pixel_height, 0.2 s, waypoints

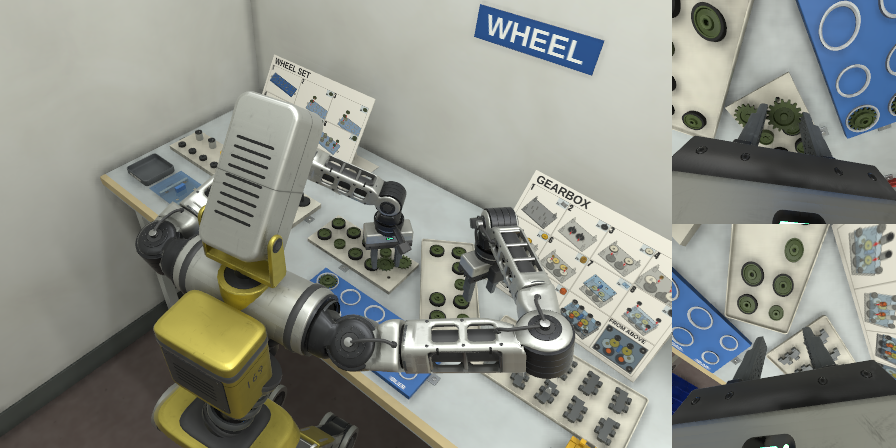R 323 925 774, 0 100 0, 92 0 40, 52. L 126 976 908, 1 100 1, -99 1 -11, 45. Base. Camera 1045, 0 68 73, 100 0 0

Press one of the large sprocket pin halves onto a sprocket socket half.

R478290121 L368257091499500501490 B500500500
